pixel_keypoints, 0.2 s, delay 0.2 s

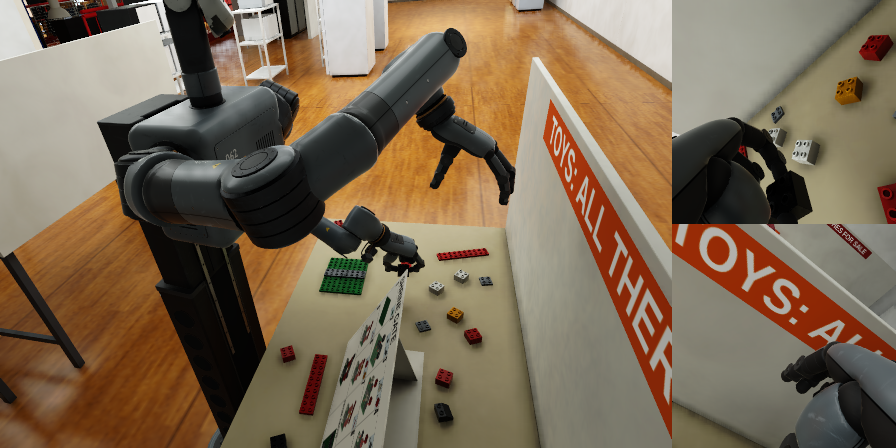R 237 -68 736, 9 83 55, 92 13 -36, 96, tips 17 -13 122, 29 106 123, 6 107 125, -18 107 121. L 192 130 1172, 13 70 70, -99 12 6, 14, tips 17 -24 108, 26 -66 109, 6 -45 63, -14 -42 56. Base. Camera 1606, -9 -83 -55

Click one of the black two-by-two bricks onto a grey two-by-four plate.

R637344500 L537518555536560551542559551t503484494i499516491m500500500r500500500 B500500500
